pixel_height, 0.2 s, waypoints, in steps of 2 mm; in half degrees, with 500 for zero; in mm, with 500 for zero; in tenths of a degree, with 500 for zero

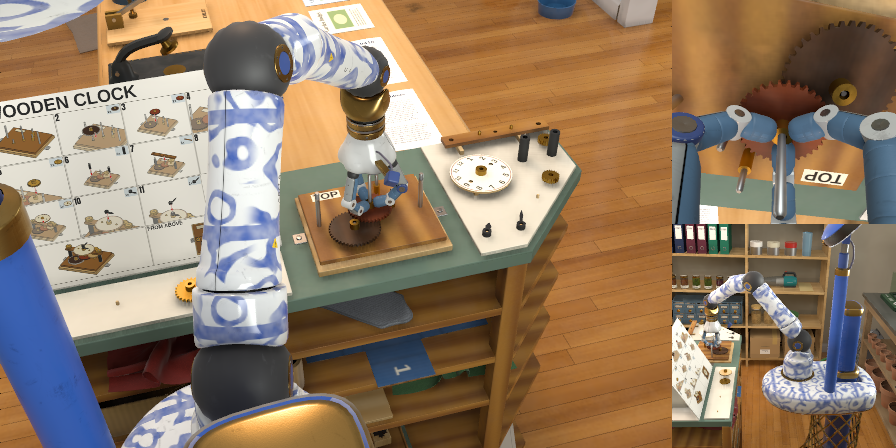R 17 833 1009, 1 100 -1, -99 1 11, 11, tips 0 -15 132, 12 6 132, -10 5 132. Base. Camera 1788, -3 65 76, 100 5 0

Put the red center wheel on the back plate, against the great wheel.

R367203478501499500498t500500500i500500500m500500500 B500500500
